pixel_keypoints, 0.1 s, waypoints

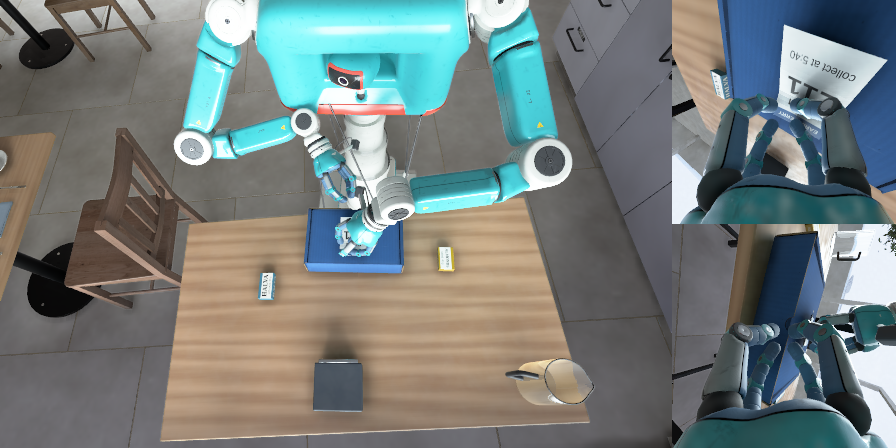R 28 -72 966, 49 87 8, -49 35 -80, 18, tips 0 -16 123, 16 0 122, 0 15 122, -15 0 122. L 28 52 898, -41 48 78, 49 -61 63, 24, tips 0 18 123, 18 0 123, 0 -19 123, -19 0 123. Base. Camera 918, -9 -42 -90

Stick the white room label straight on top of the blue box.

R484407521511461518506467525t500501499i498500500m500498500r501500500 L536499516518521520506546511t500517505i500500500m500500499r476500505
